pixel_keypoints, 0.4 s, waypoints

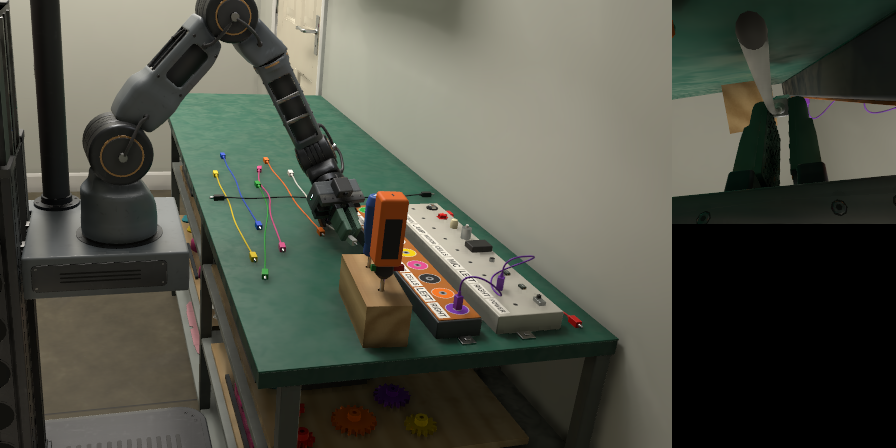R 26 12 1441, 35 80 -48, 88 -10 47, 11. Base. Camera 576, 8 -93 -36

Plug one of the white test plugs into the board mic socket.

R517394477514479494524479486 B500500500
